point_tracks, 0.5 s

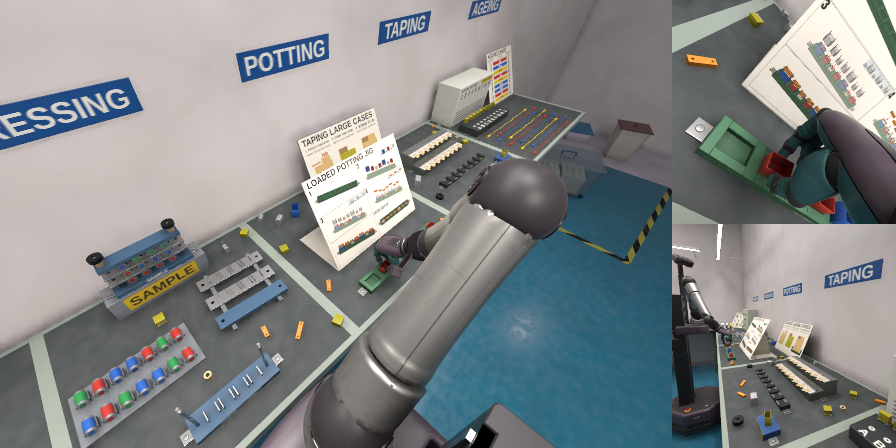R 149 123 896, 5 63 77, -70 -54 48, 9, tips 15 29 125, 16 63 125, 6 43 68, -10 41 61, -21 40 55. Base. Head -45 44. Camera 759, 0 -72 -70
0: (387.8, 240.6, 0.803)
1: (387.8, 266.6, 0.889)
2: (380.5, 260.9, 0.903)
3: (0.015, 0.029, 0.125)
4: (0.016, 0.063, 0.125)
5: (0.006, 0.043, 0.068)
6: (-0.010, 0.041, 0.061)
7: (-0.021, 0.040, 0.055)
base: (0.000, 0.000, 0.000)
head: (-0.789, 0.768)

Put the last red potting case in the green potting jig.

0: (387.5, 236.5, 0.823)
1: (386.6, 265.8, 0.899)
2: (381.5, 262.2, 0.910)
3: (0.016, 0.035, 0.124)
4: (0.016, 0.058, 0.124)
7: (-0.021, 0.040, 0.054)
